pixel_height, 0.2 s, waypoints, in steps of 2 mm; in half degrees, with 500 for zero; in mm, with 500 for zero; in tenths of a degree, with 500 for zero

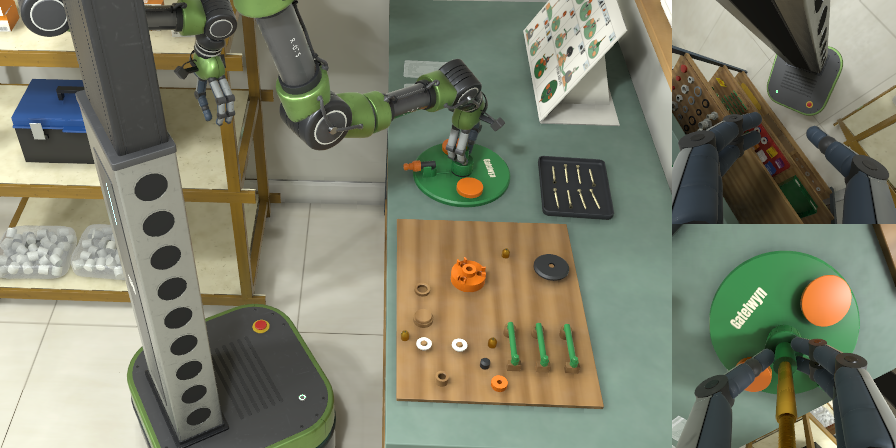R 276 1206 1487, 0 100 -1, -57 -1 -82, 18, tips 0 -19 145, 12 16 147, -12 16 147. L -281 1157 1565, 10 92 -39, -63 36 69, 49, tips 0 34 146, 12 -32 146, -12 -33 147. Base. Camera 2118, -1 69 72, 100 1 0

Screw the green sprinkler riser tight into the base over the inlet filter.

R463152457500394500509t500496500i500505500m500505500 L215115481500501499501t500500500i500500500m500499500 B499500500
